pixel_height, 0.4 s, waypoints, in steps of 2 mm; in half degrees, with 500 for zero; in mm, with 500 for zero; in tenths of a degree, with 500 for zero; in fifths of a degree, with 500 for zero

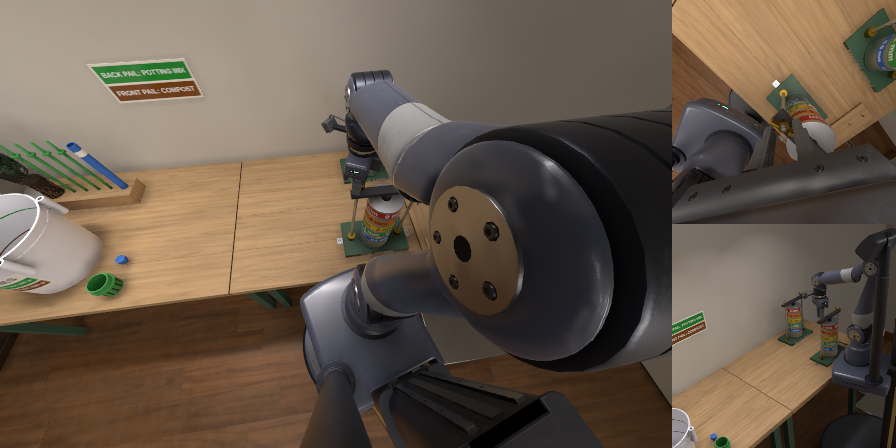R 56 439 358, 0 100 0, 31 0 95, 26. Base. Head -23 61. Camera 1555, 0 87 49, 100 0 0

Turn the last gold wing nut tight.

R356188552500513501496 B500500500
